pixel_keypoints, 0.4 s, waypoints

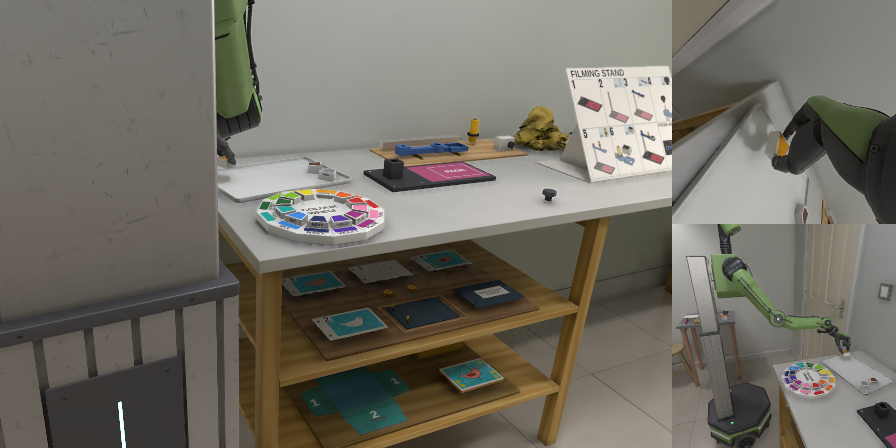R -264 -162 1478, 37 69 62, -60 -34 73, 18, tips 15 24 124, 15 68 125, 6 45 63, -10 43 56. Base. Camera 488, 6 -92 -38

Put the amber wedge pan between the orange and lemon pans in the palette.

R422342468448411457446407453t501514497i502487497m500500500r500500500 B500500500
